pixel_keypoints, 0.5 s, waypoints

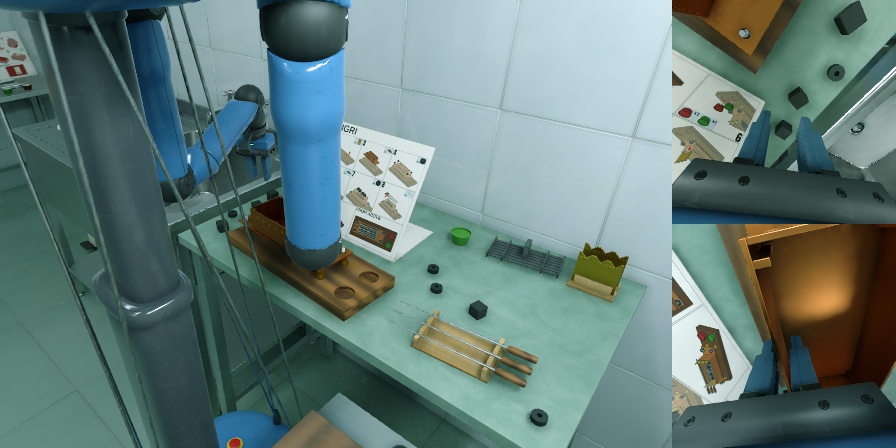R -75 -12 1216, -19 74 65, -71 35 -61, 18. L -215 -141 1359, 4 80 60, -95 -16 28, 33. Base. Camera 704, 0 -86 -51

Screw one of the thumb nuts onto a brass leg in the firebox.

R477406477 L418367500 B500500500
